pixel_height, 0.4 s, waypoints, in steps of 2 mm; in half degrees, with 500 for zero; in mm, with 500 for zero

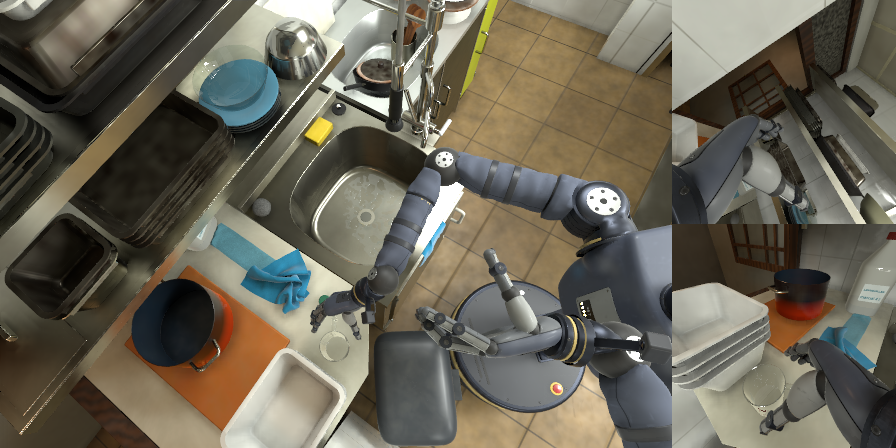R -107 1058 103, -11 82 -57, -98 0 19, 96, tips 15 -12 123, 21 105 124, 4 105 125, -13 106 121, -28 103 103. L 111 520 107, -63 -17 76, 76 4 64, 96, tips 15 12 123, 21 -106 124, 4 -106 125, -13 -107 122, -28 -104 102. Camera 2018, -9 93 36, 99 10 0

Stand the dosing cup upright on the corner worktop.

R336313508500500500500t500499500i500500500m500500500r500500500l501500500 L460285749
